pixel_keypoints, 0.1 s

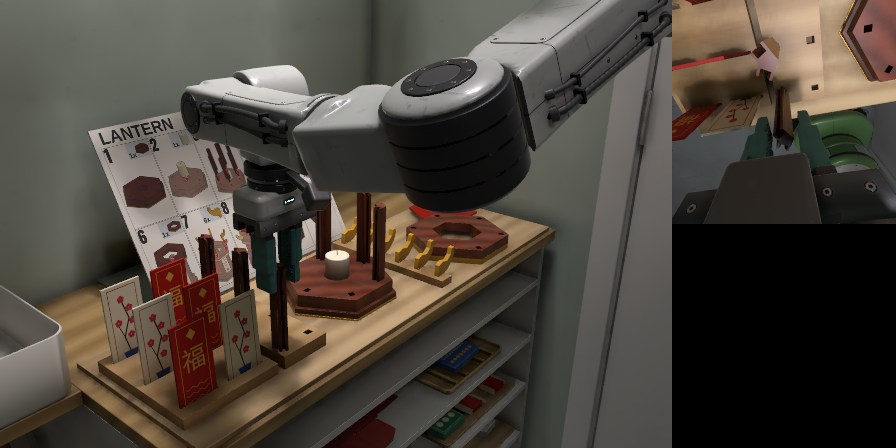R -73 66 880, 1 92 38, 66 -29 69, 30. Base. Camera 527, -1 -93 -38

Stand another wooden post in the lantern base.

R438442500435580512447572489 B500500500
